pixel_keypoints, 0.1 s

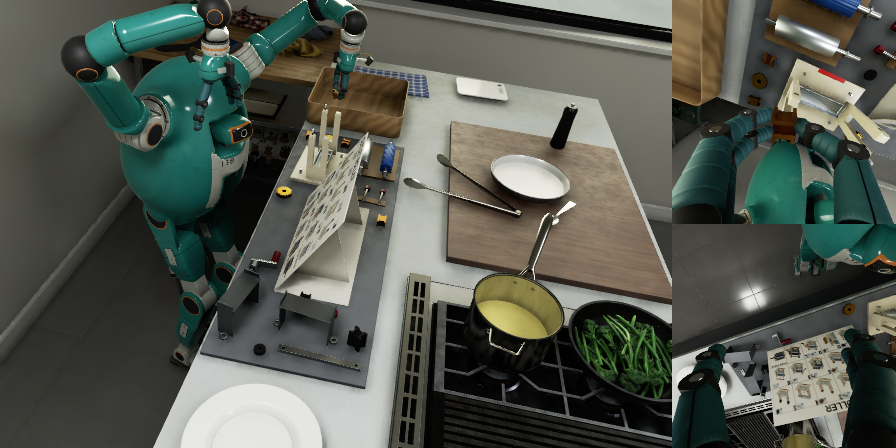R -279 -265 1367, -10 78 62, 45 -52 72, 126, tips 0 -75 146, 12 74 147, -12 74 147. L 12 -424 1861, -18 71 68, 10 70 -71, 20, tips 0 19 145, 12 -18 146, -12 -18 146. Base. Camera 1078, 10 -78 -62

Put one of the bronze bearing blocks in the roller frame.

R380260500362351500399315500 L506255500499308504499302498t500483493i500513496m500512496 B500500500
